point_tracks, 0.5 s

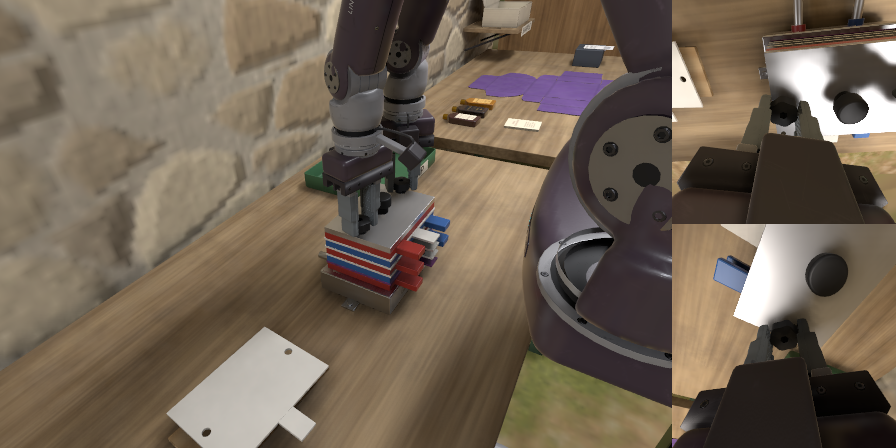R 116 -75 742, 6 83 55, -99 10 -5, 32. L 37 -4 644, 6 83 56, 75 -40 52, 31. Base. Camera 1324, -6 -83 -56
0: (401.8, 115.7, 0.675)
1: (414.2, 179.7, 0.743)
2: (385.7, 182.6, 0.740)
10: (356.6, 148.3, 0.577)
11: (370.6, 213.7, 0.657)
12: (346.7, 226.9, 0.631)
base: (0.000, 0.000, 0.000)

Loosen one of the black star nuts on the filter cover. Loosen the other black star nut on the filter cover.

0: (401.9, 115.6, 0.675)
1: (418.4, 178.2, 0.746)
2: (381.6, 184.0, 0.737)
10: (356.2, 148.5, 0.577)
11: (372.1, 211.7, 0.662)
12: (345.5, 229.9, 0.624)
